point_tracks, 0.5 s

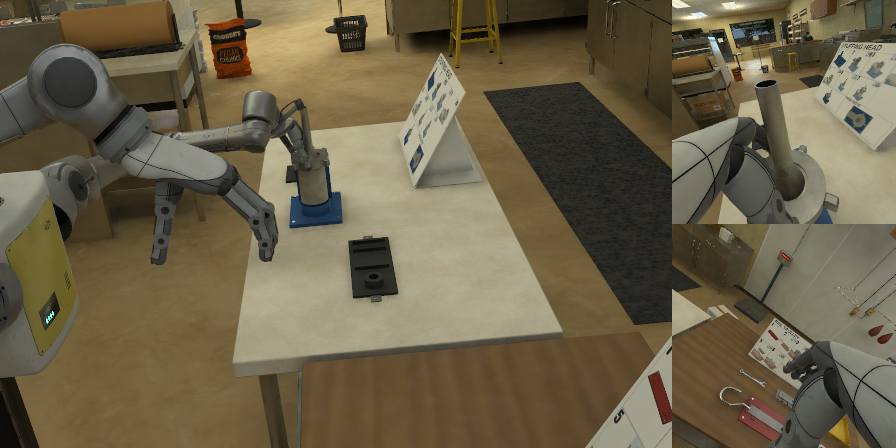R -140 25 879, 10 89 45, 100 -9 -3, 104, tips 9 -10 133, 25 112 135, 7 113 135, -11 113 131. L -71 -177 2018, 52 74 42, 9 45 -89, 102, tips 9 7 134, 25 -110 136, 7 -111 136, -11 -43 72. Base. Camera 1794, -10 -89 -45
0: (192.6, 146.4, 0.825)
1: (157.6, 250.0, 0.882)
2: (265.7, 240.3, 0.877)
3: (0.009, -0.010, 0.133)
4: (0.025, 0.112, 0.135)
5: (0.007, 0.113, 0.135)
6: (-0.011, 0.113, 0.131)
10: (282.4, 118.1, 1.967)
11: (309.1, 163.9, 1.964)
12: (306.4, 146.6, 2.072)
13: (0.009, 0.007, 0.134)
14: (0.025, -0.110, 0.136)
15: (0.007, -0.111, 0.136)
16: (-0.011, -0.043, 0.072)
base: (0.000, 0.000, 0.000)

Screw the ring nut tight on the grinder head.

0: (192.7, 146.4, 0.825)
1: (157.7, 250.0, 0.882)
2: (265.8, 240.3, 0.877)
10: (282.4, 118.2, 1.967)
11: (309.0, 163.4, 1.968)
12: (306.4, 147.3, 2.068)
13: (0.009, 0.006, 0.134)
14: (0.025, -0.104, 0.135)
15: (0.007, -0.103, 0.135)
16: (-0.011, -0.043, 0.071)
